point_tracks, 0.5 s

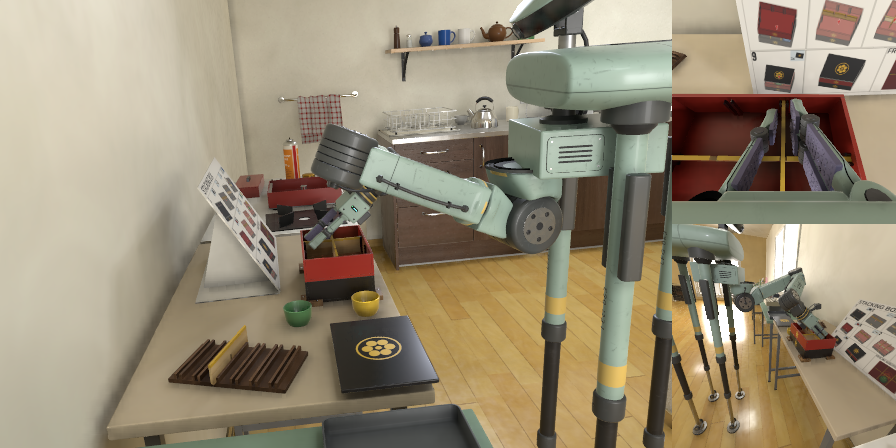R -47 38 1276, -71 69 12, -10 -26 96, 16. Base. Camera 1290, -7 -96 -28
0: (351.1, 203.7, 1.261)
1: (315.5, 241.2, 1.258)
2: (314.6, 236.8, 1.293)
base: (0.000, 0.000, 0.000)

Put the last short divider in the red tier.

0: (347.5, 184.8, 1.235)
1: (311.4, 223.4, 1.229)
2: (310.1, 219.1, 1.266)
